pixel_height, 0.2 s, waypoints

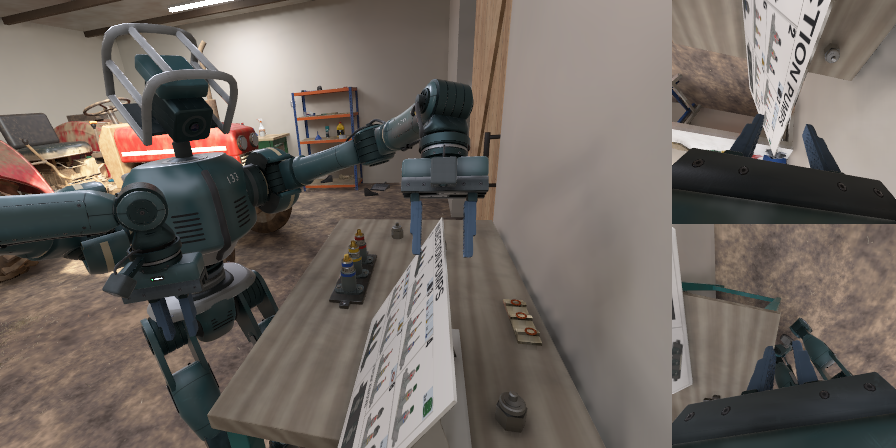R -281 323 433, 0 100 0, -98 0 -17, 25. L 127 200 404, -14 87 -48, 96 0 -29, 55. Base. Camera 495, -3 35 93, 100 9 0

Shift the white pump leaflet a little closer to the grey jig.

R180328172 L440259280500500500500
